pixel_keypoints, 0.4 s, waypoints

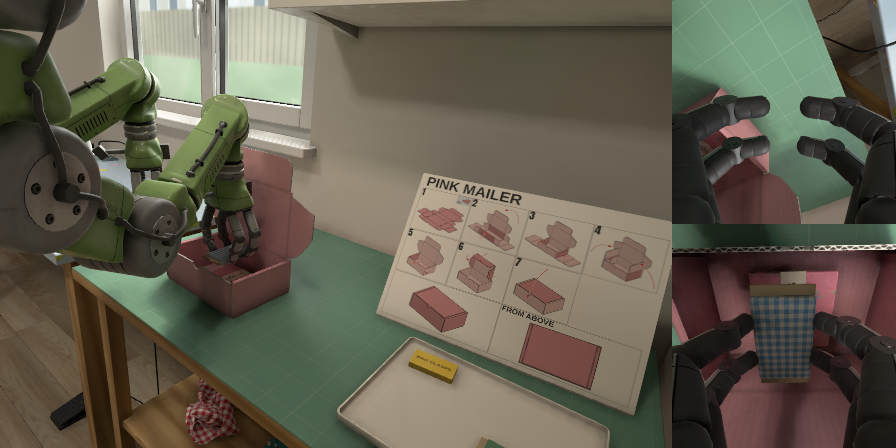R -214 51 789, -7 94 34, -79 -26 56, 47, tips 19 -31 146, 18 31 146, -18 31 146, -18 -32 146. L -403 -41 856, -6 90 43, -36 -42 83, 21, tips 19 19 131, 18 -18 130, -18 -19 130, -18 19 130. Base. Camera 417, 9 -94 -33

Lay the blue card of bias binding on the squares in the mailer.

R389492532399578538383565526t500513497i500482495m500482496r500520495 L308391500317464503316477497t500501501i500500500m500500500r500501501 B500501500
